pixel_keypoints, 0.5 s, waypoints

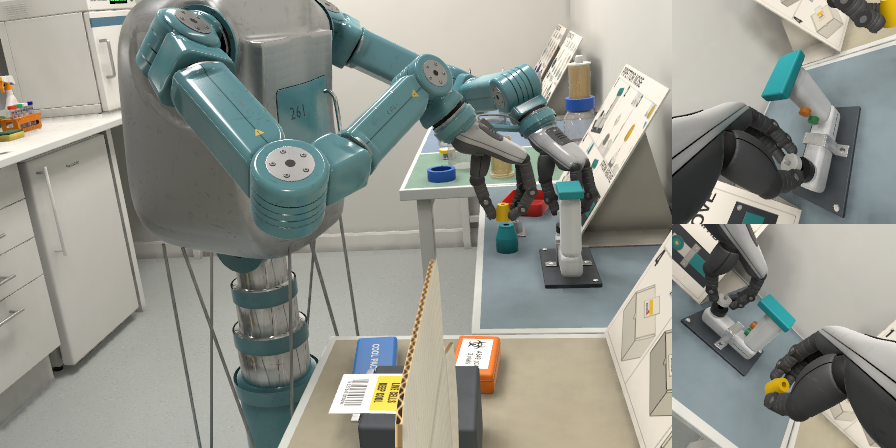R 247 -21 1068, 11 95 29, 98 -6 -20, 14, tips 16 31 124, 24 60 125, 6 60 125. L 379 -24 1198, 11 95 29, -61 -16 78, 17, tips 15 -30 124, 24 -62 125, 6 -63 125. Base. Camera 450, -11 -95 -29

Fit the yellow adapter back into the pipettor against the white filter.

R661358500658479499672477501t500512497i499493498m500494497 L724383505720487500732491509t501490497i499505498m500506498 B500500500
